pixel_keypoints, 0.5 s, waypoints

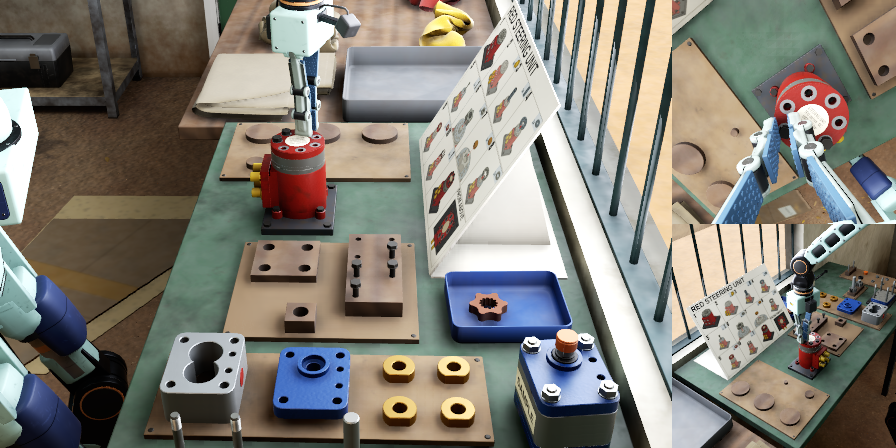R -45 -158 1300, 2 84 54, -36 51 -78, 12. Base. Camera 1527, -2 -85 -53

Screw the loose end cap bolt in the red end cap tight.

R466234499476342495462349503 B500500500
